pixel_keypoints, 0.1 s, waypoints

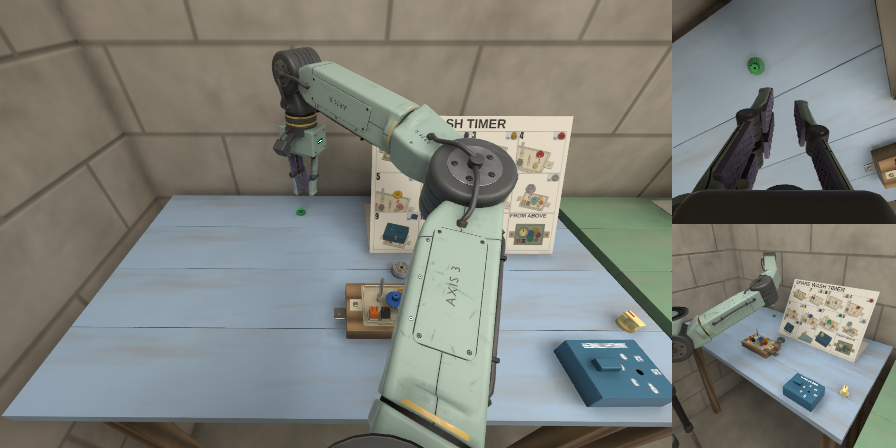R -70 -90 663, 0 77 64, 88 31 -36, 21. Base. Camera 477, 0 -76 -65

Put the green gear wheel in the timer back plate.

R461378547459443544472449543 B500500500
